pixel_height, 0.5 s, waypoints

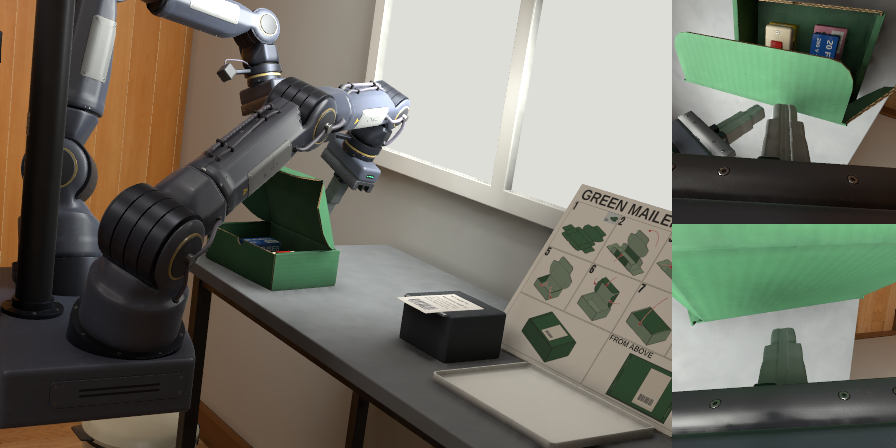R 33 396 1968, -35 92 18, -57 -36 74, 0. L -73 303 1986, 29 93 -23, -57 36 73, 0. Base. Camera 524, 3 21 98, 99 -13 0

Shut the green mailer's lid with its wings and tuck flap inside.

R356209147520505503501 L261140225479501488539
